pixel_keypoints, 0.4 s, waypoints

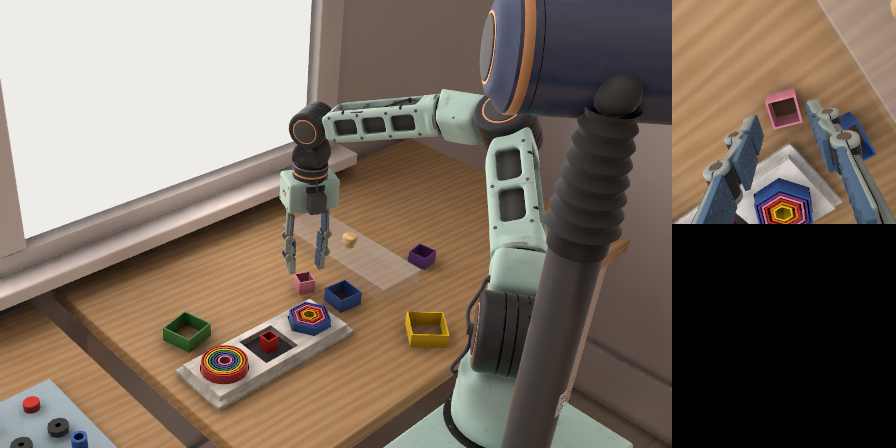R -58 67 1604, -6 85 52, 93 -14 34, 46. Base. Camera 970, 7 -85 -52

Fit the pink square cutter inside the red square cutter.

R471491510452575511484566510 B500500500
